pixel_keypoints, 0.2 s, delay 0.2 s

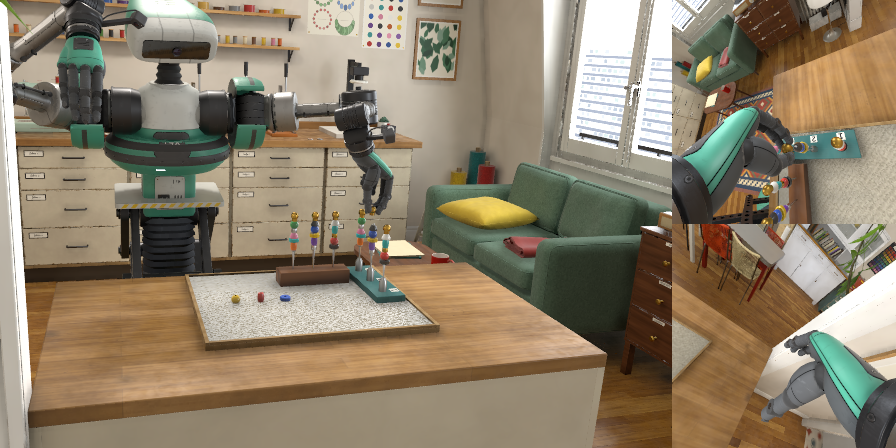R -443 -205 1265, -5 97 25, 30 25 -92, 96, tips 15 -12 123, 21 106 124, 4 106 125, -13 107 122, -28 104 102. L 85 -37 1601, -17 98 13, -71 -3 -71, 9, tips 15 -34 124, 24 -58 125, 6 -58 125, -10 -43 56, -22 -41 51. Base. Camera 563, 5 -97 -25

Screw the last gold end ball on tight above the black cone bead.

R256231500259327500257337500 L546404503535480504540480500t500493498i499503499m501505498r500500500l500500500 B500500500
